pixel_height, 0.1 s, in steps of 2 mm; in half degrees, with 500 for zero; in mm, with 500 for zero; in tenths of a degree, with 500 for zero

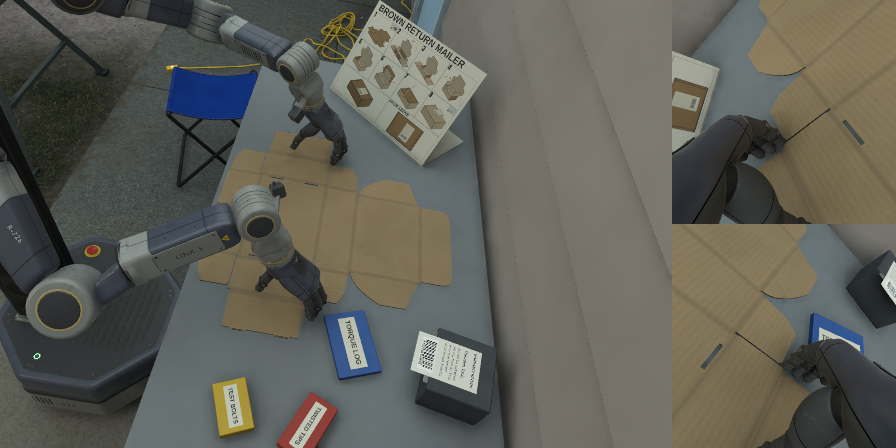R 29 818 476, -24 97 -2, 97 23 -12, 86, tips 15 -3 125, 21 98 125, 4 97 125, -12 98 122, -28 98 106. L 72 818 870, -23 97 8, -97 -24 11, 85, tips 15 3 125, 21 -98 125, 4 -97 125, -12 -98 122, -28 -98 105. Base. Camera 1663, 12 77 62, 99 -15 0

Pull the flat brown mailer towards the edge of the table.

R278291422501498501499t500500500i500499500m500500500r500500500 L307151422500499501499t500500500i500501500m500500500r500500500 B500500500
